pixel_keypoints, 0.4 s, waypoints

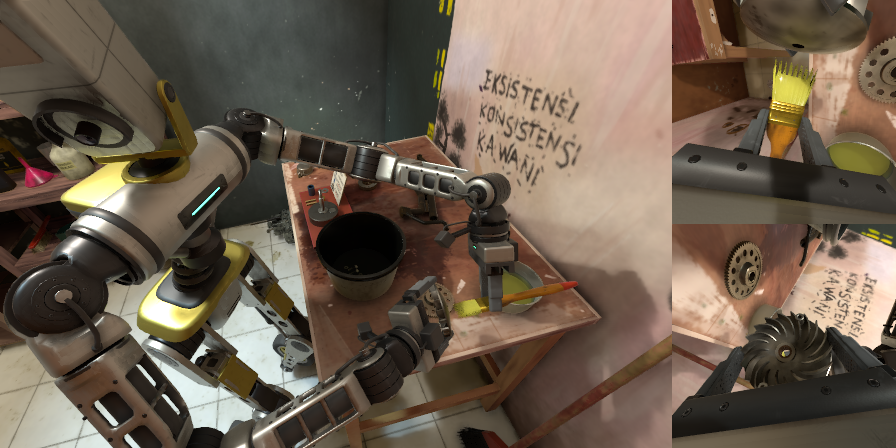R 202 167 601, 67 -29 68, -32 -94 -9, 106. L 299 144 585, 14 97 20, 16 -22 96, 40. Base. Camera 1474, -9 -72 -69

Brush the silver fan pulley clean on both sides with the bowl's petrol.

R570674500608663499592583500 L642524501640607491649623507 B500500500
